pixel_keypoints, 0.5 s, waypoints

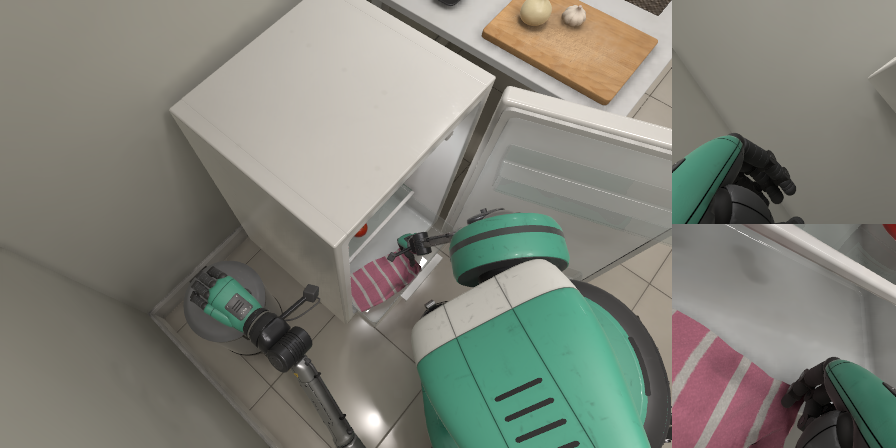R 261 121 1586, 20 63 75, -36 -67 65, 35, tips 15 12 124, 15 81 125, 6 43 74, -10 40 66, -22 39 60. L -238 116 871, -54 -11 83, 59 65 47, 20, tips 15 -29 125, 21 -64 125, 4 -64 125, -12 -65 122, -28 -68 109. Camera 1637, -5 -39 -92

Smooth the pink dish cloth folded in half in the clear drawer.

R571507494577548492569529496t500500500i500500500m500500500r500501500l501499500 L402607500389595502373575499t500501500i500500500m500500500r500500500l500500500
